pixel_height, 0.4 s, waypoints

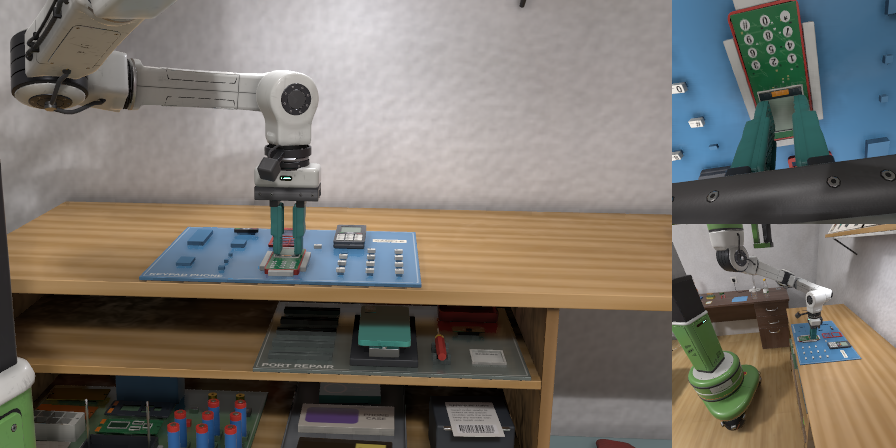R -70 337 1262, 0 100 0, -100 0 7, 20. Base. Camera 366, 0 23 97, 100 -1 0

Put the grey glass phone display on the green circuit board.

R287238036500500500539
